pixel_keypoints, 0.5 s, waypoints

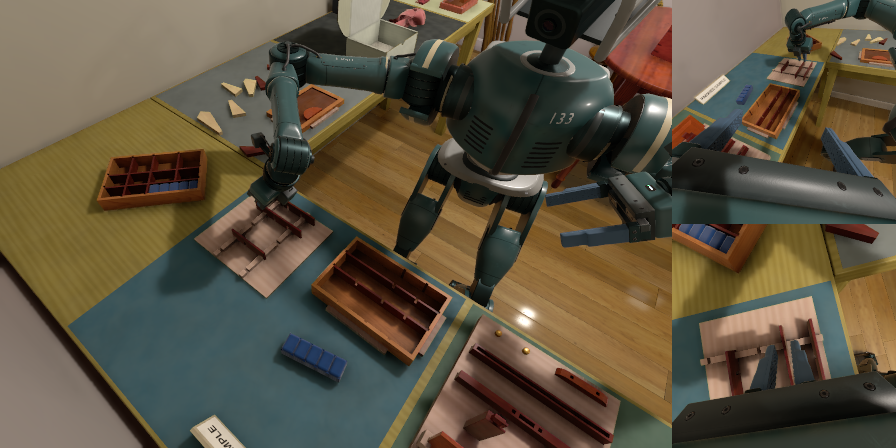R -161 -55 786, -38 32 87, 62 -61 49, 20. L 350 -10 526, -87 18 46, 31 -52 79, 110. Base. Camera 655, 3 -61 -79

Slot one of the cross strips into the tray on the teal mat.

R443448540425486535437471534 L824464500 B500500500
